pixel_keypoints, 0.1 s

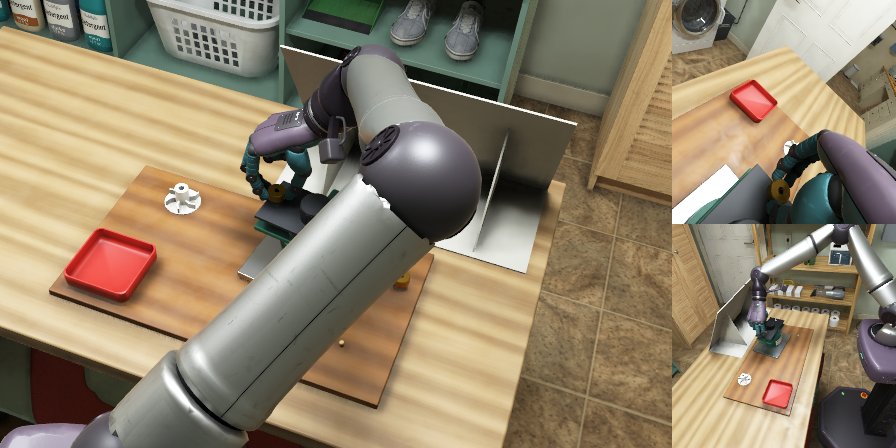R -81 -47 1143, -6 67 74, -98 -19 9, 19, tips 15 29 124, 24 62 125, 7 63 125, -10 43 56, -22 42 51. Base. Camera 1836, 6 -68 -73

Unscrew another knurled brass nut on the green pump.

R443349500449444505434451495t500514496i499492498m500495498r500500500l500500500 B500500500
